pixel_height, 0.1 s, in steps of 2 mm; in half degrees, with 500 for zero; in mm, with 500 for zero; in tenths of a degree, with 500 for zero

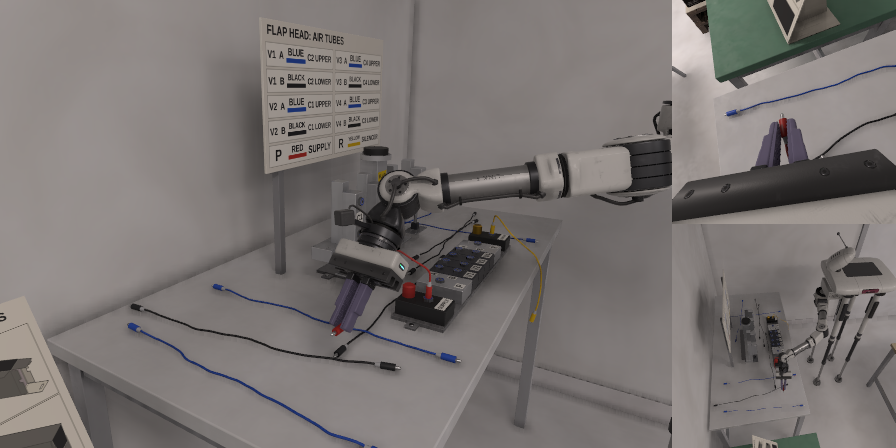R 13 340 635, -42 76 -51, -77 0 64, 11. Base. Camera 1300, 0 28 96, 100 -1 0

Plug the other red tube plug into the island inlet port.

R350308488507518494490 B500500500
